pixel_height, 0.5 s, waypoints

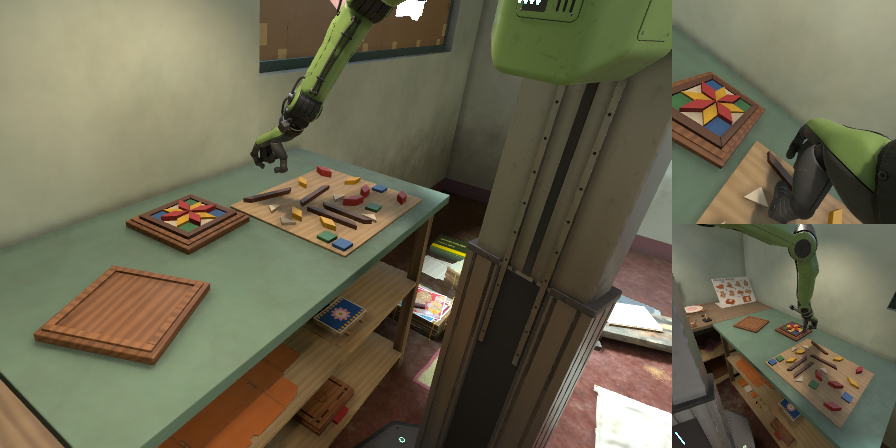R -142 446 1117, 4 100 0, -84 3 54, 21, tips 16 22 107, 17 73 108, 6 44 74, -10 40 66. Base. Camera 572, 4 47 88, 100 -9 0

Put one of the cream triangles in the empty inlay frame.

R269195049500500500499t500500500i499499500m500500499r500500500 B500500500
